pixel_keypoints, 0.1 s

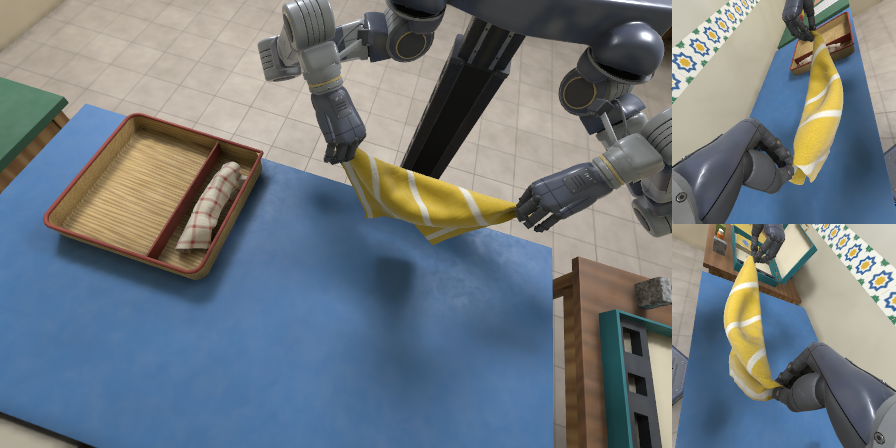R 14 -144 658, -10 45 89, 57 76 -31, 0, tips 16 37 125, 21 51 126, 5 46 125, -13 47 122, -27 49 109. L 367 -24 635, -10 45 89, 95 -23 22, 0, tips 14 -36 124, 21 -48 125, 5 -47 125, -13 -47 122, -28 -49 109. Base. Camera 817, 9 -44 -89

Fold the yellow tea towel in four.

R524318488511381490517391490t501519493i499489496m500497498r500500500l500500500 L743421486700472490692476490t502488496i499509496m500503498l500500500 B500500500
